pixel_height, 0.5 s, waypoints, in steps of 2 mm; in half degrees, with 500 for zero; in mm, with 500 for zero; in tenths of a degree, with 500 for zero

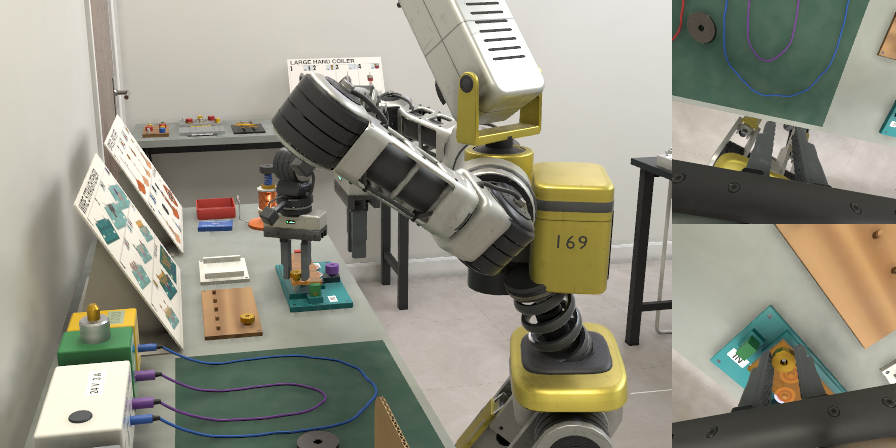R -82 531 1517, 0 100 0, -95 0 30, 25. L 26 381 1202, 0 100 0, -18 0 98, 21. Base. Camera 1413, 0 28 96, 100 1 0

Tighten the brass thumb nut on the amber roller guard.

R295272441500500500515 L356246516 B500500500
